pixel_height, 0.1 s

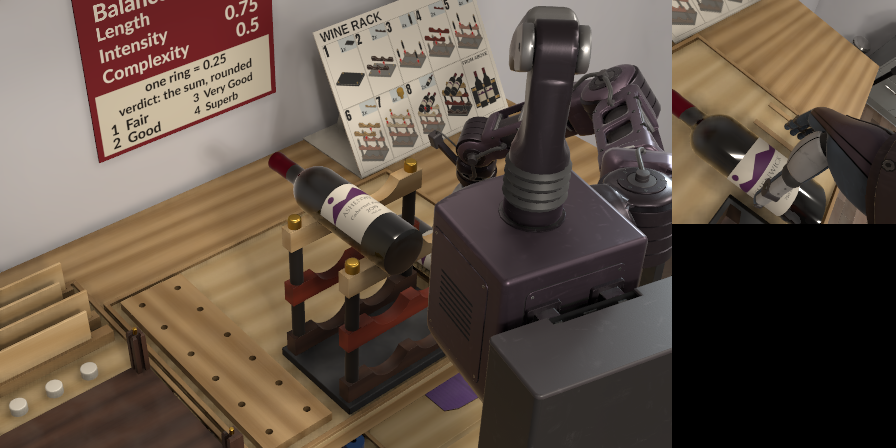R 198 1104 1444, -44 88 -16, 65 44 62, 81, tips 13 -11 103, 17 90 104, 3 90 105, -11 90 102, -23 86 87. Base. Camera 1209, 0 61 79, 100 1 0

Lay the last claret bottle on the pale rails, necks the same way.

R452225103t500500500i500500500m500500500r500500500l500502499 B500500500
